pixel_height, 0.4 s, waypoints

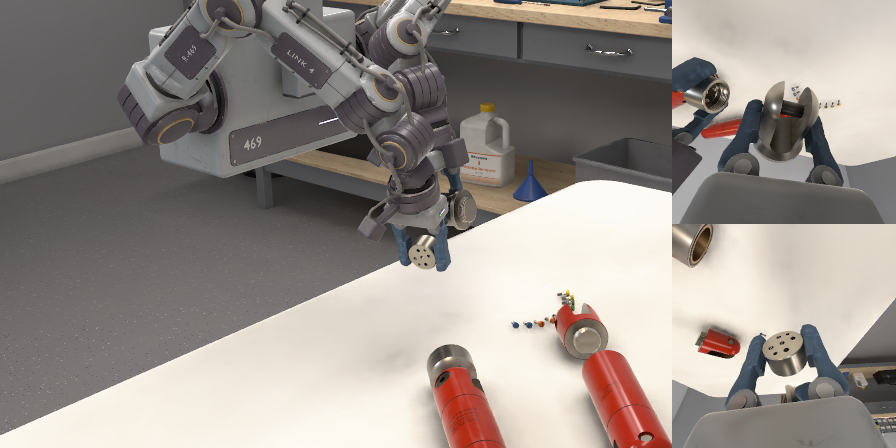R 96 561 1405, 14 96 22, -87 1 50, 37. L 137 527 1491, 22 96 -18, 60 1 80, 44. Base. Camera 700, -1 34 94, 100 4 0

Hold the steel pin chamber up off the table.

R412232162544547462491 L458167227509409539491 B500500500
